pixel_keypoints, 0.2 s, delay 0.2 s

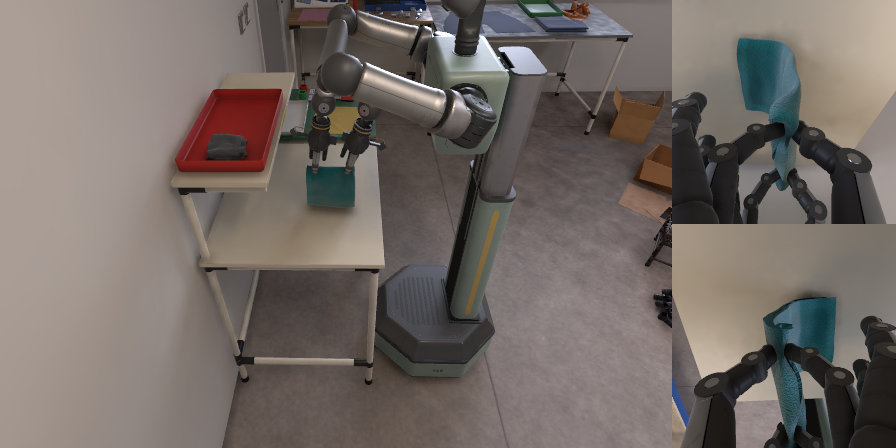R -69 -192 1475, -13 77 63, 7 -62 78, 3, tips 0 -15 144, 23 78 145, 0 6 147, -23 78 145. L 39 -190 1471, -28 70 66, -9 66 -74, 1, tips 0 14 144, 23 -78 145, 0 -5 143, -23 -77 146. Base. Camera 1039, -2 -74 -67

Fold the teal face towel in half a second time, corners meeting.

R480351443476402449476400444t500523488i500500500m500463474r500501500 L520355443509403448510401444t500485494i500500500m500516493r500500500 B500500500
